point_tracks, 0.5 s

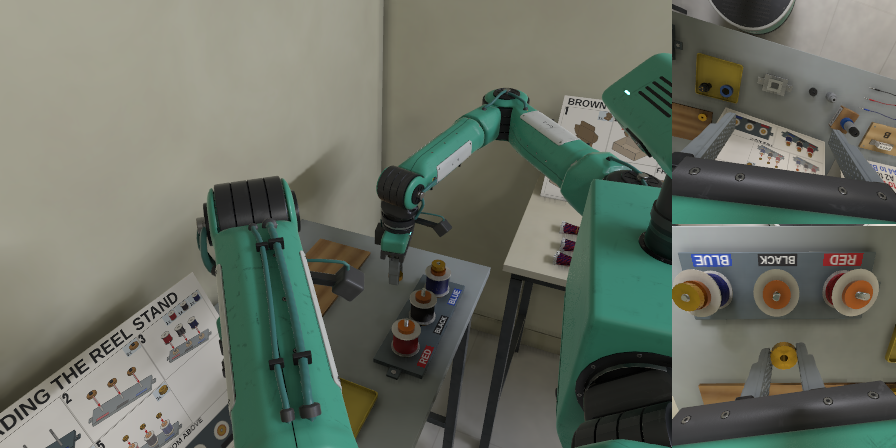R 127 105 1139, 2 84 55, -29 53 -80, 28. L -70 168 614, 4 83 55, -37 52 -77, 110. Base. Camera 1644, -3 -83 -55
0: (397.5, 225.2, 1.074)
1: (397.2, 265.8, 1.159)
2: (392.5, 279.6, 1.120)
10: (261.9, 289.5, 0.548)
11: (245.1, 415.6, 0.564)
12: (297.8, 331.5, 0.664)
base: (0.000, 0.000, 0.000)

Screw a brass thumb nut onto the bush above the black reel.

0: (427.5, 230.1, 1.055)
1: (424.9, 272.8, 1.135)
2: (422.1, 283.4, 1.106)
10: (261.9, 289.3, 0.548)
11: (244.9, 415.4, 0.564)
12: (297.7, 331.4, 0.664)
